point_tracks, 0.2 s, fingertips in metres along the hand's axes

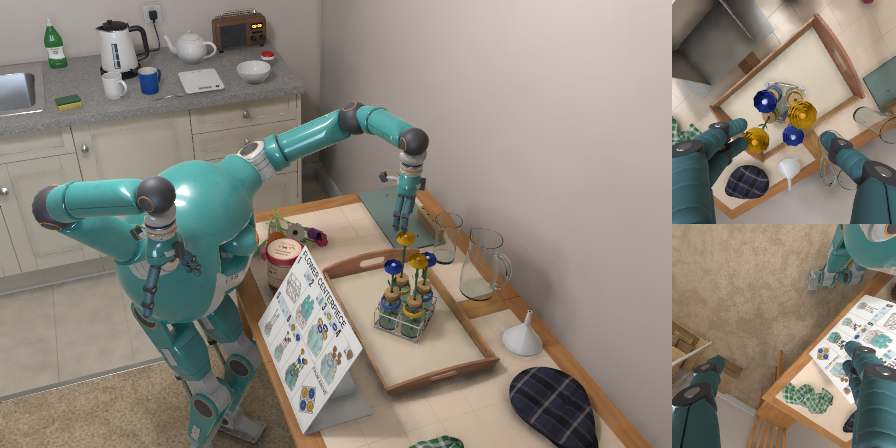R -342 134 1403, -2 81 59, 46 -52 72, 126, tips 0 -75 146, 12 74 147, -12 74 147. L 190 -17 1846, -4 82 58, 34 -53 77, 79, tips 0 49 145, 12 -48 146, -12 -48 146. Base. Camera 1454, 2 -80 -59
0: (162.8, 242.2, 1.332)
1: (147.1, 309.2, 1.350)
2: (191.6, 267.8, 1.456)
3 thumb: (0.000, -0.075, 0.146)
4 index: (0.012, 0.074, 0.147)
5 middle: (-0.012, 0.074, 0.147)
10: (408.9, 179.4, 1.777)
11: (409.3, 207.5, 1.885)
12: (399.7, 226.6, 1.808)
13 thumb: (0.000, 0.049, 0.145)
14 index: (0.012, -0.048, 0.146)
15 middle: (-0.012, -0.048, 0.146)
base: (0.000, 0.000, 0.000)

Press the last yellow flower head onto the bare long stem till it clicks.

0: (162.9, 242.1, 1.332)
1: (147.2, 309.1, 1.350)
2: (191.7, 267.7, 1.456)
10: (409.0, 178.5, 1.773)
11: (409.4, 206.8, 1.881)
12: (399.8, 225.9, 1.804)
